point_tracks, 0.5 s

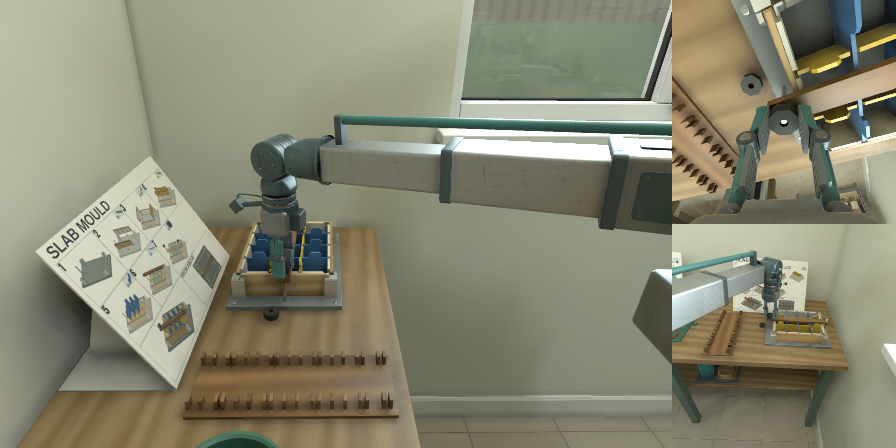R -106 84 872, -1 89 45, 31 -42 85, 29. Base. Camera 567, 1 -89 -45
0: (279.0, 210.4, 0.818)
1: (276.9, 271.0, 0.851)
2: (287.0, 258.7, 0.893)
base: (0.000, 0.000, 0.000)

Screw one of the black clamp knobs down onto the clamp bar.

0: (278.6, 210.5, 0.818)
1: (270.9, 264.4, 0.873)
2: (292.3, 264.8, 0.872)
